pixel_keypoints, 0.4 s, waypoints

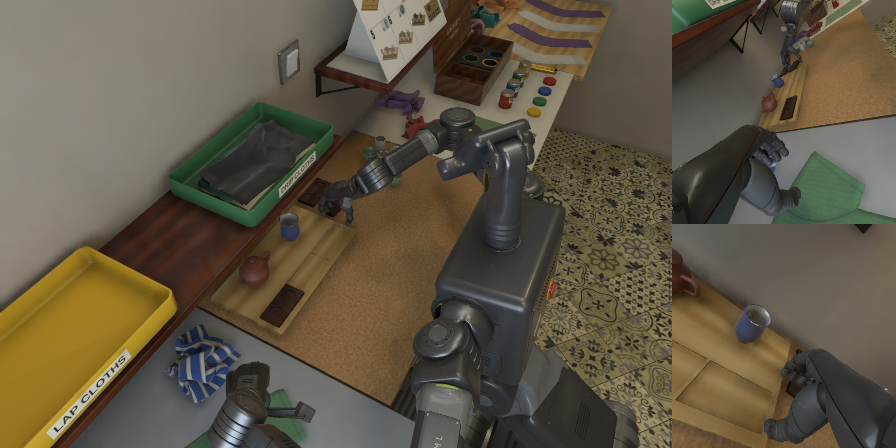R 1 -21 1400, -1 69 73, -82 -42 38, 65, tips 15 7 124, 21 87 126, 4 87 126, -13 87 121, -27 89 109. L -142 337 958, -1 62 79, 8 78 -61, 46, tips 15 -16 124, 21 -77 125, 4 -78 125, -13 -78 122, -28 -80 109. Base. Camera 1047, 0 -70 -72

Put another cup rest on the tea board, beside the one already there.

R500411567513468562488448564t500500500i500500500m500500500r500500500l499502499 L419723500426786498426731502t500500500i500500500m500500500r500500500l500500500 B500500500
